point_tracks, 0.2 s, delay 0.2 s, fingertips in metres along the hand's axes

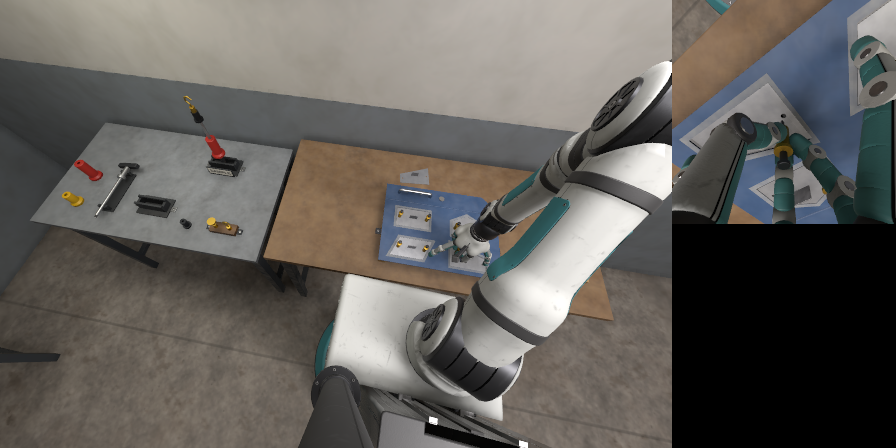R 413 90 898, 0 43 90, 18 -89 42, 7, tips 0 -9 144, 88 -29 145, 6 10 146, -8 11 147, -89 -29 145. Base. Camera 922, 0 -44 -90
0: (474.0, 235.9, 0.789)
1: (457.3, 253.2, 0.892)
2: (457.2, 245.8, 0.903)
3 thumb: (0.000, -0.009, 0.144)
4 index: (0.088, -0.029, 0.145)
5 middle: (0.006, 0.010, 0.146)
6 ring: (-0.008, 0.011, 0.147)
7 little: (-0.089, -0.029, 0.145)
base: (0.000, 0.000, 0.000)

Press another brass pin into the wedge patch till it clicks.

0: (472.5, 239.6, 0.786)
1: (456.2, 253.9, 0.893)
2: (456.3, 246.7, 0.902)
3 thumb: (0.000, 0.011, 0.129)
5 middle: (-0.007, -0.008, 0.132)
6 ring: (0.006, -0.008, 0.132)
7 little: (-0.089, -0.028, 0.145)
